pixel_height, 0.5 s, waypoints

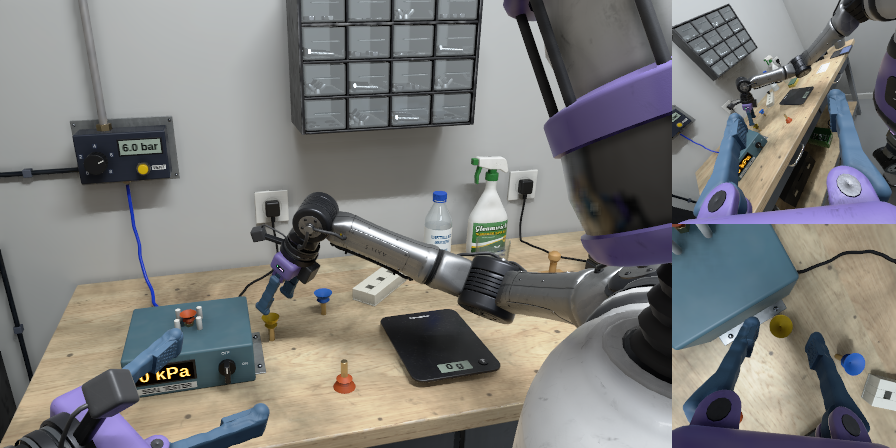R -123 507 925, -40 88 25, 53 0 85, 59. L -117 302 397, 60 7 80, 76 28 -59, 100. Camera 608, -1 36 93, 100 2 0

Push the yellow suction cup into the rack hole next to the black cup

R272303084500501500492 L209381306
